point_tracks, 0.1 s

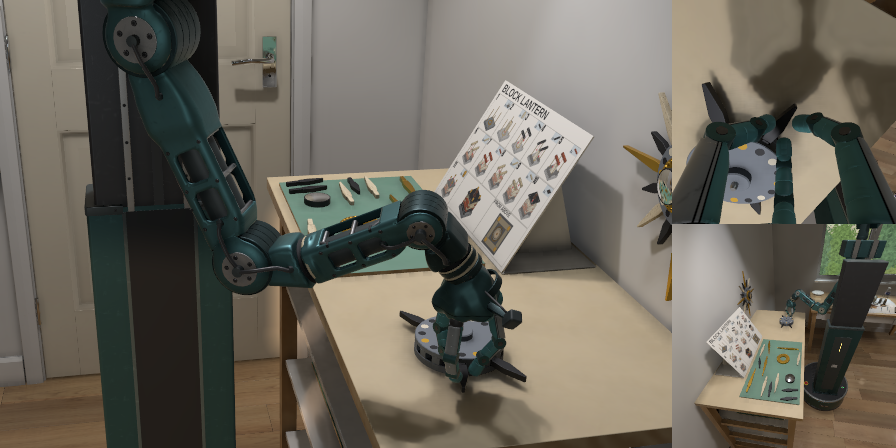R 183 207 1336, -2 92 39, -100 0 -6, 22, tips 0 -20 153, 17 10 152, -16 9 153. Base. Camera 742, 2 -92 -39
0: (466.7, 291.7, 1.290)
1: (474.4, 364.9, 1.337)
2: (445.8, 365.2, 1.335)
3: (0.000, -0.020, 0.153)
4: (0.017, 0.010, 0.152)
5: (-0.016, 0.009, 0.153)
base: (0.000, 0.000, 0.000)

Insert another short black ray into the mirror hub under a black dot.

0: (465.1, 272.2, 1.294)
1: (474.0, 345.5, 1.342)
2: (444.2, 347.0, 1.337)
3: (0.000, -0.022, 0.153)
4: (0.019, 0.011, 0.152)
5: (-0.018, 0.011, 0.153)
base: (0.000, 0.000, 0.001)
